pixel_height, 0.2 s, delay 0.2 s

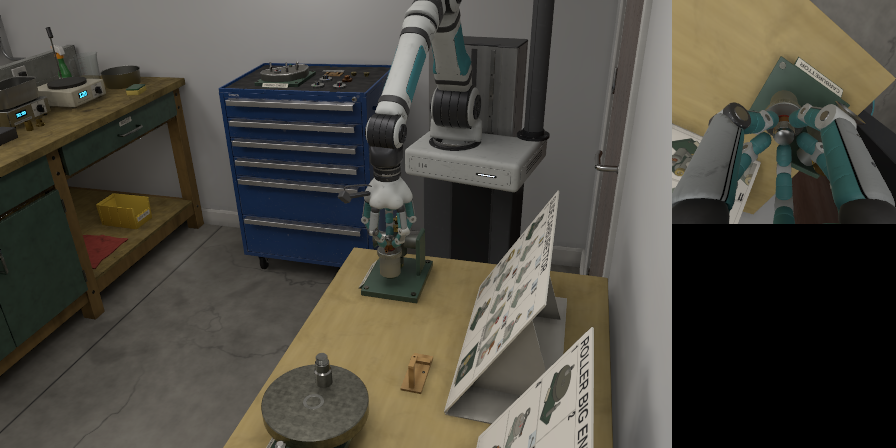R 74 690 1245, 0 100 0, 65 0 76, 30, tips 0 -24 146, 22 -8 146, 13 19 147, -13 18 147, -22 -7 146. Base. Camera 831, -3 46 89, 100 7 0

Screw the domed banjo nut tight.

R388236140500500500496t500503500i497501500m498497500r502497500l503501500 B500500500
